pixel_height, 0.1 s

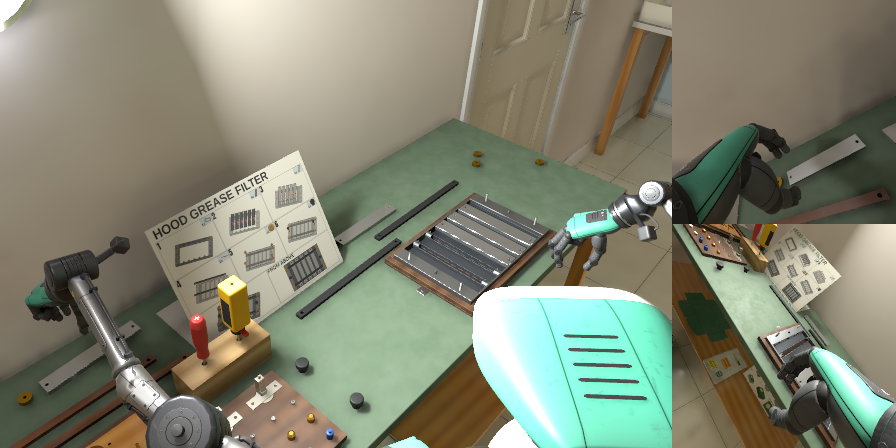R 520 839 931, 0 100 0, -95 0 30, 40, tips 14 20 124, 24 74 126, 7 75 125, -10 40 66, -21 40 59. L -481 825 743, 0 100 0, 81 0 -58, 49, tips 15 -15 124, 24 -79 125, 6 -79 125, -10 -40 66, -22 -39 59. Base. Camera 991, 1 62 78, 100 -1 0

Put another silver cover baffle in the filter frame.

R573262152500500500500t500500500i500500500m500500500r500500500l499500499 L072319167500500500499t500500500i500500500m500501500r500500500l500500500 B501522485
